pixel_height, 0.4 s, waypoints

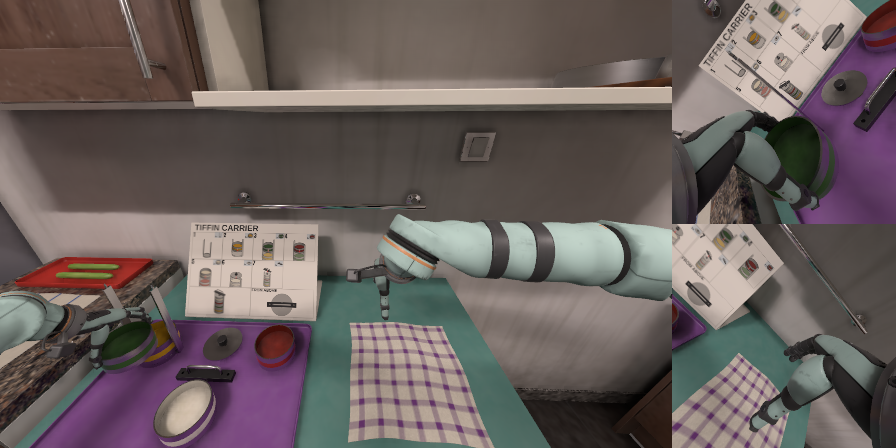R 92 331 352, 0 100 0, 4 0 100, 81, tips 13 -10 103, 18 89 104, 3 90 105. L -483 460 343, 0 100 0, -21 0 -98, 81, tips 13 12 102, 18 -96 99, 4 -95 100. Base. Camera 577, 0 43 90, 100 0 0

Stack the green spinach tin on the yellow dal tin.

R380294246 L133331118500499499499t501480504i500514504m500506501 B500500500
